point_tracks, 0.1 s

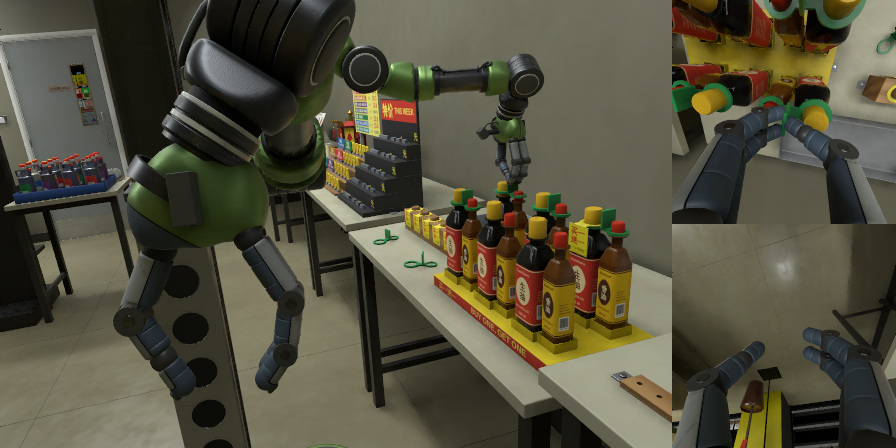R -76 98 318, 13 99 8, 99 -14 6, 42, tips 0 -30 145, 12 29 147, -12 29 146. L 423 -111 1116, 13 98 13, -24 -10 97, 0, tips 0 8 144, 12 -7 146, -12 -7 146. Base. Camera 536, -10 -95 -29
0: (197.2, 192.5, 0.309)
1: (178.7, 373.8, 0.317)
2: (269.0, 359.9, 0.320)
3: (0.000, -0.030, 0.145)
4: (0.012, 0.029, 0.147)
5: (-0.012, 0.029, 0.146)
10: (507.1, 126.2, 1.100)
11: (508.9, 176.7, 1.126)
12: (513.9, 176.7, 1.106)
13: (0.000, 0.008, 0.144)
14: (0.012, -0.007, 0.146)
15: (-0.012, -0.007, 0.146)
base: (0.000, 0.000, 0.000)

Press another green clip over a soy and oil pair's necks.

0: (197.3, 192.7, 0.309)
1: (178.5, 374.2, 0.316)
2: (269.2, 360.2, 0.320)
3: (0.000, -0.029, 0.145)
10: (507.2, 131.2, 1.104)
11: (509.0, 181.5, 1.129)
12: (514.0, 181.6, 1.110)
13: (0.000, -0.021, 0.126)
14: (0.012, 0.024, 0.126)
15: (-0.012, 0.023, 0.127)
